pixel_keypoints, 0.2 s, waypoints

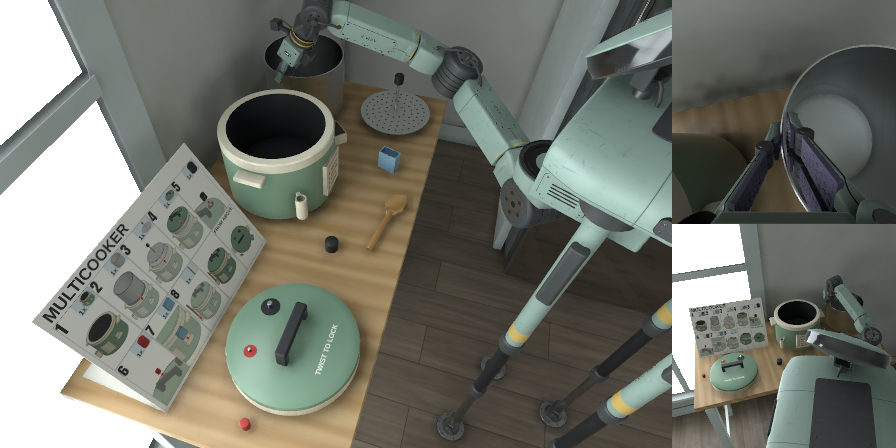R -146 -398 1270, -42 35 84, 52 -66 54, 6. Base. Camera 911, 0 -62 -79

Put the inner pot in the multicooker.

R458228482443272491447265486 B500500500
